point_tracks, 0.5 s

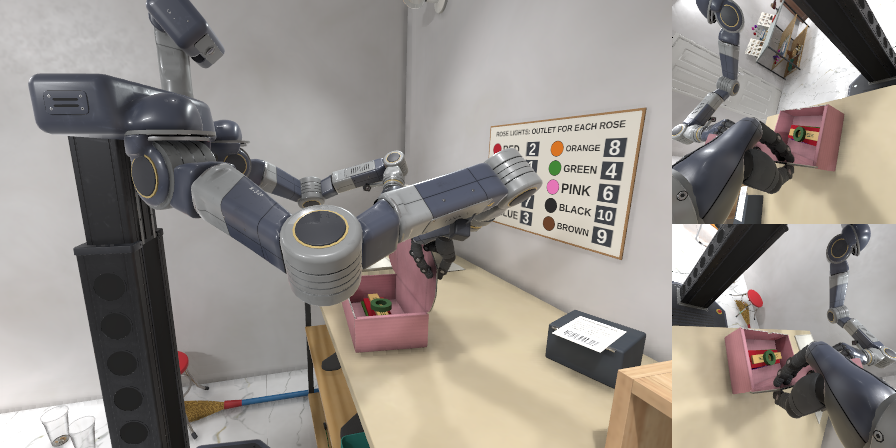R 187 92 658, 15 85 50, -75 -23 62, 5, tips 15 34 123, 22 49 124, 7 60 125, -10 40 64, -21 39 58. L 153 30 951, 22 97 -8, 59 -7 80, 2, tips 15 -37 123, 22 -48 123, 6 -59 125, -10 -40 63, -21 -39 56. Base. Camera 414, -2 -98 -21
0: (430.6, 217.0, 0.598)
1: (437.4, 272.3, 0.650)
2: (425.3, 268.2, 0.666)
3: (0.015, 0.034, 0.123)
4: (0.022, 0.049, 0.124)
5: (0.007, 0.060, 0.125)
6: (-0.010, 0.040, 0.064)
7: (-0.021, 0.039, 0.058)
10: (379.5, 192.5, 0.960)
11: (391.1, 233.3, 0.960)
12: (387.5, 234.1, 0.942)
13: (0.015, -0.037, 0.123)
14: (0.022, -0.048, 0.123)
15: (0.006, -0.059, 0.125)
16: (-0.010, -0.040, 0.063)
17: (-0.021, -0.039, 0.056)
base: (0.000, 0.000, 0.000)

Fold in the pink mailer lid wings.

0: (424.0, 217.5, 0.597)
1: (427.3, 271.3, 0.656)
2: (418.3, 267.3, 0.668)
3: (0.018, 0.054, 0.116)
4: (0.021, 0.042, 0.120)
5: (0.005, 0.047, 0.119)
6: (-0.010, 0.040, 0.059)
7: (-0.021, 0.040, 0.053)
10: (375.5, 192.8, 0.958)
11: (386.1, 234.1, 0.952)
12: (383.1, 234.3, 0.935)
13: (0.017, -0.059, 0.114)
14: (0.020, -0.039, 0.119)
15: (0.005, -0.043, 0.118)
16: (-0.010, -0.041, 0.058)
17: (-0.021, -0.040, 0.053)
